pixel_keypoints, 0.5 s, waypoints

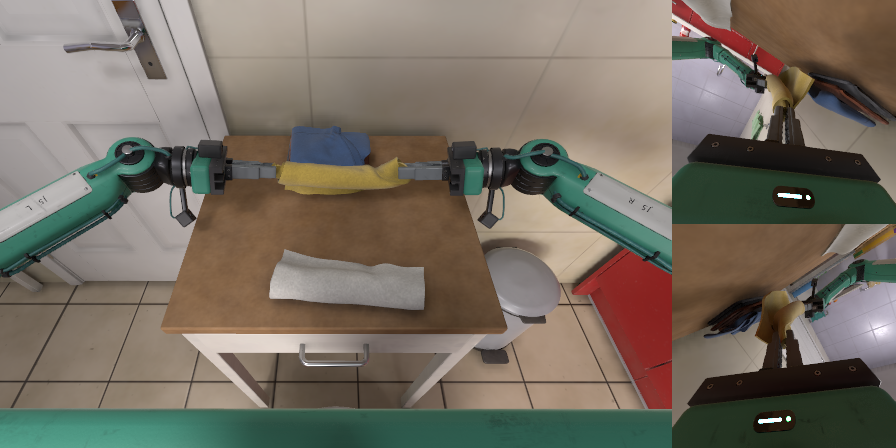R 123 -94 583, -97 -1 25, -22 50 -84, 7. L -119 -95 582, 97 0 24, -21 -51 84, 5. Base. Head 0 52. Camera 1299, 0 -61 -79

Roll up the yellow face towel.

R639412511567418502567429517 L362410510433417501433428515 E500500
